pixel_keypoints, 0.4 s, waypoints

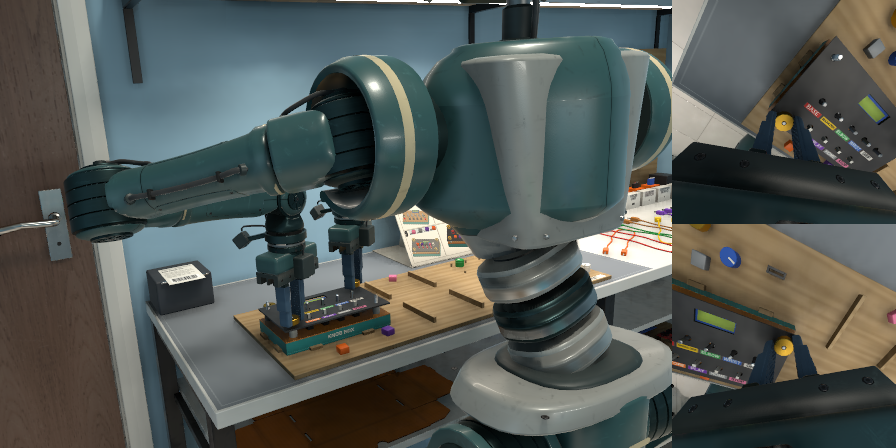R 35 113 1119, 6 97 23, 44 -23 87, 25. L -76 158 956, 5 97 23, 55 -22 80, 23. Base. Camera 448, -6 -97 -24

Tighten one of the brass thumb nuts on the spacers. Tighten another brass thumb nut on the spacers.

R513496501512582518521581485 L450536499461635482450636518 B500500500
